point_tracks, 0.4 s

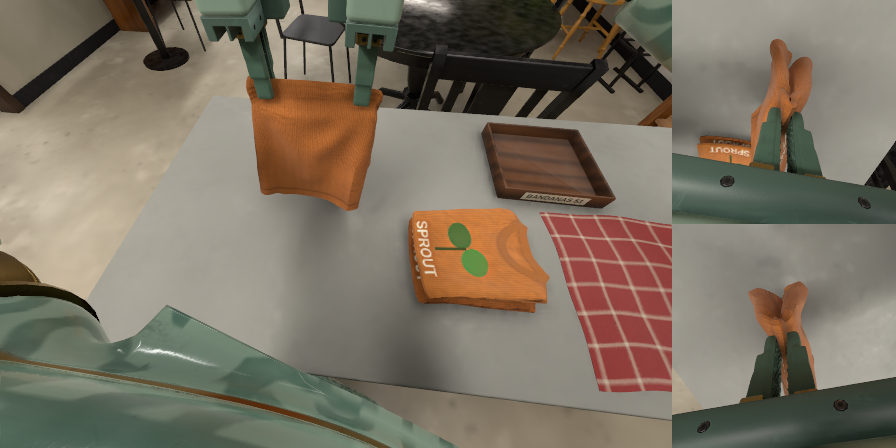R 35 -171 339, -4 54 84, -12 83 -54, 8. L -93 -184 346, 4 54 84, 11 -84 53, 8. Base. Camera 456, 0 -53 -85
0: (378.6, -36.6, 0.238)
1: (362.4, 84.8, 0.346)
2: (361.0, 96.8, 0.331)
10: (231.3, -42.6, 0.246)
11: (267.6, 78.1, 0.354)
12: (262.3, 89.8, 0.339)
base: (0.000, 0.000, 0.000)

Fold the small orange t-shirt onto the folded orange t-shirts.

0: (384.8, -37.4, 0.236)
1: (366.1, 84.9, 0.344)
2: (364.8, 96.9, 0.330)
10: (235.4, -44.2, 0.243)
11: (270.3, 78.0, 0.351)
12: (265.0, 89.7, 0.336)
base: (-0.006, -0.088, -0.031)
